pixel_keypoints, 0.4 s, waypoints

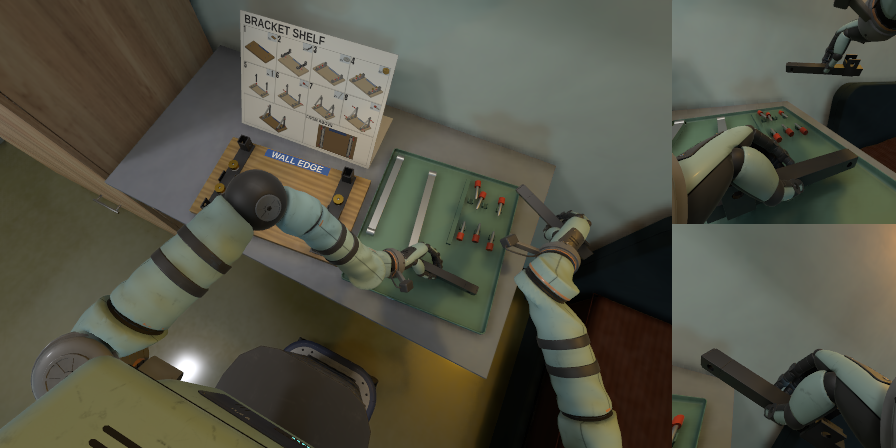R 452 -3 690, 26 -19 95, 73 -61 -32, 15, tips 12 22 105, 18 49 106, 3 51 106. L 233 106 792, 69 55 47, -48 83 -27, 15, tips 13 -23 104, 17 -51 105, 3 -51 105. Base. Camera 833, -5 -38 -92

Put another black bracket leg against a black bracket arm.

R731510512710491502717480507t502515496i499490496m501497498 L565500467589544494594532484t501488497i500507497m500506498 B500500500
